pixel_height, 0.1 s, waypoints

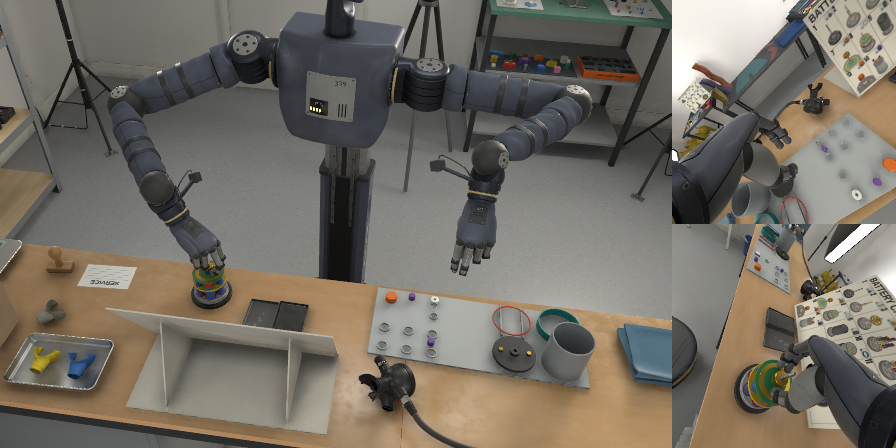R -273 1010 992, -1 100 0, 86 1 -52, 31, tips 15 24 124, 23 69 125, 6 70 125, -9 40 64, -21 39 58. L 289 878 891, 0 100 0, 27 0 96, 31, tips 15 -24 125, 24 -70 126, 6 -70 125, -10 -40 66, -21 -39 59. Base. Camera 1112, 2 66 75, 100 -3 0

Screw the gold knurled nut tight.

R207264103501453500492t500504500i500495500m500495500r500500500l501500501 L460260234500500500499m500500500r500499500l500500500 B500500500
